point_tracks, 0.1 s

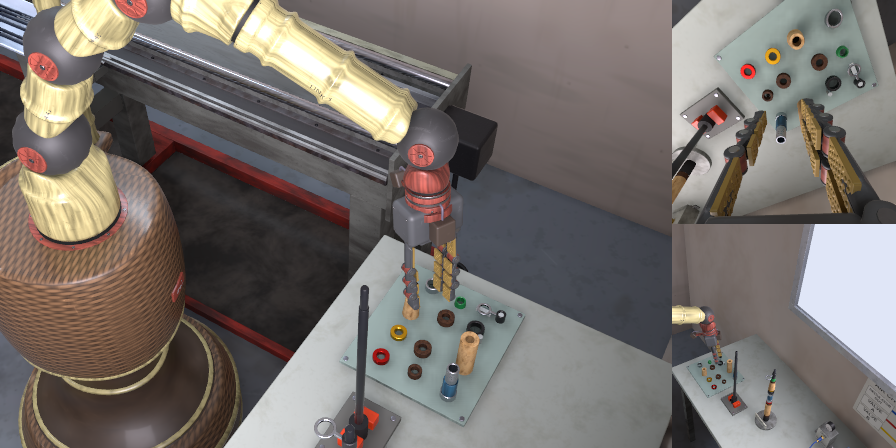R 143 101 1252, 8 77 63, 88 -35 32, 43. Camera 1166, 0 -67 -75
0: (427.3, 229.0, 1.176)
1: (410.8, 296.6, 1.242)
2: (445.0, 281.2, 1.262)

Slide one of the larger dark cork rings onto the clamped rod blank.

0: (426.1, 237.9, 1.191)
1: (409.9, 304.3, 1.257)
2: (443.7, 288.9, 1.277)
